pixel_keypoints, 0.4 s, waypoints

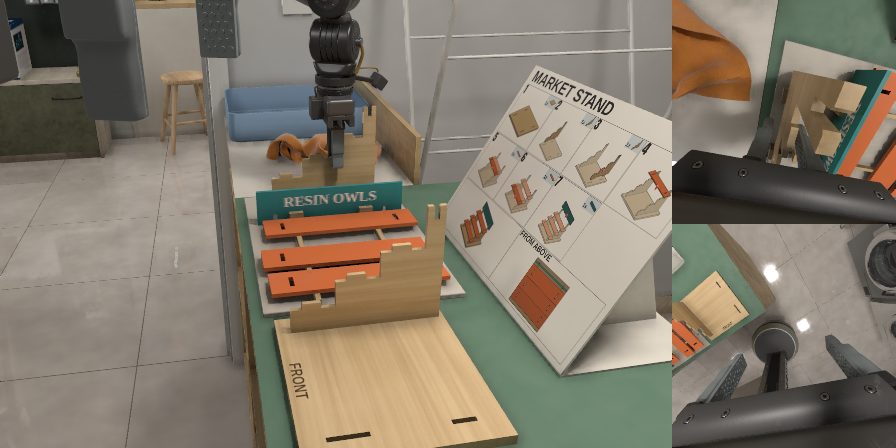R -70 -74 284, 0 91 42, -15 42 -90, 110. L -1 -120 1177, 0 91 42, 19 41 -89, 30. Camera 473, 0 -91 -42

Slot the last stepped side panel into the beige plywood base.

R306047500386212500273297500 L498303500499403512497398489
